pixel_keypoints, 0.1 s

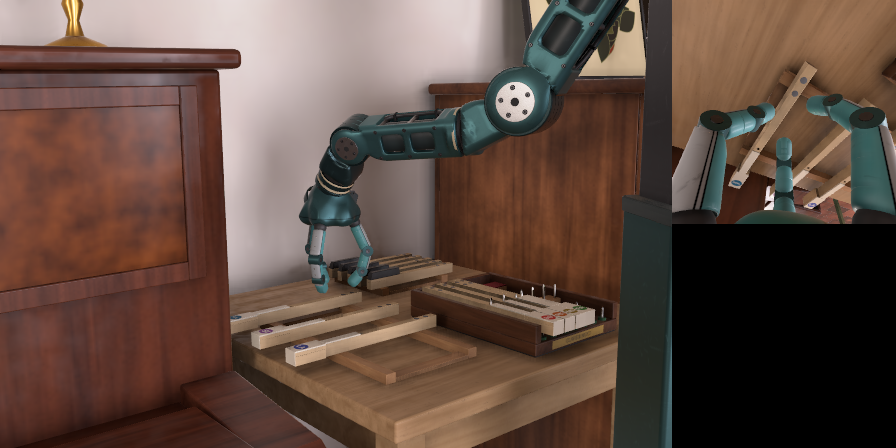R -8 90 1262, 2 99 17, 60 13 -79, 44, tips 0 -20 152, 31 18 153, -31 18 153. Base. Camera 371, -2 -98 -17

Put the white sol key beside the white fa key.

R493487502484587501505598504t500500500i501501500m499501500 B500500500
